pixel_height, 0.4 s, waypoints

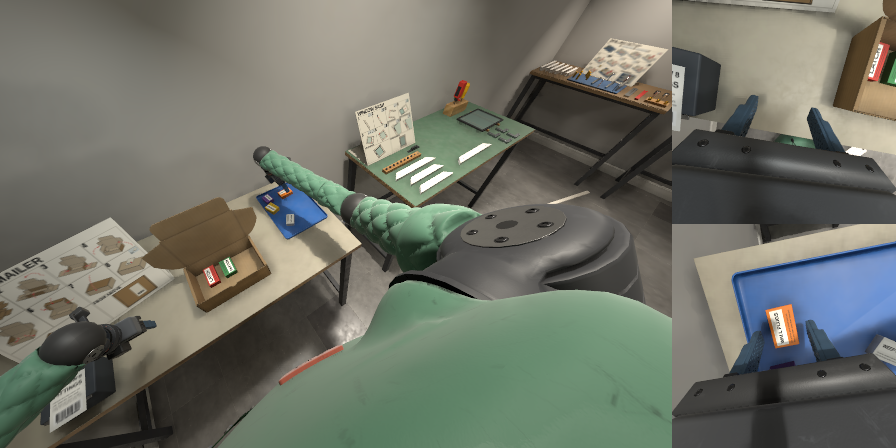R -261 780 846, 20 97 17, 65 0 -76, 59. L -563 699 146, -22 93 30, 80 0 60, 70. Base. Camera 844, 1 79 61, 100 -1 0

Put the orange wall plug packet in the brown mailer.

R283191022500500500500 L135333146500500500500
